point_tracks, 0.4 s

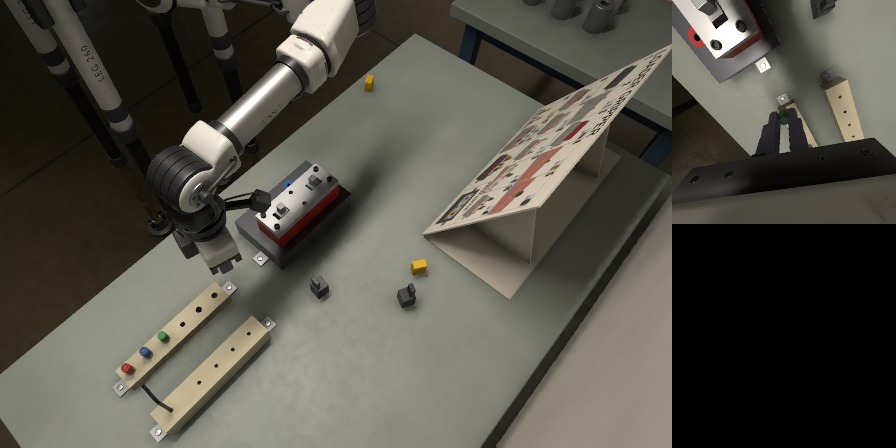R -182 59 794, 2 50 86, 53 73 -44, 12. Base. Camera 823, -2 -50 -87
0: (202.9, 221.9, 0.690)
1: (217.3, 252.1, 0.801)
2: (226.0, 267.5, 0.787)
base: (0.000, 0.000, 0.000)

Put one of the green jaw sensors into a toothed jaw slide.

0: (239.9, 178.1, 0.687)
1: (254.3, 216.0, 0.796)
2: (253.4, 226.8, 0.786)
